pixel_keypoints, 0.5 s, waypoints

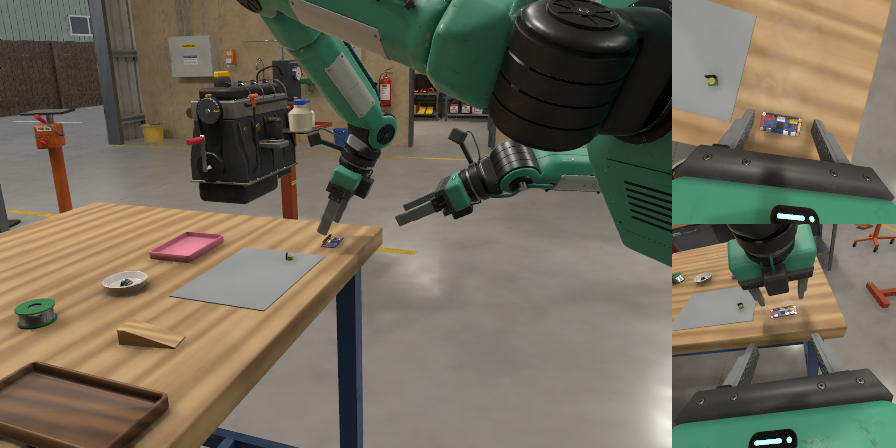R 134 -21 1024, -84 38 39, 30 -29 91, 71. L -11 -5 1077, -37 85 37, 28 -28 92, 77. Camera 354, -2 -96 -29

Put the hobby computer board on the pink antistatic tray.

R629443500565492500574472500 L517439507500506507485529507
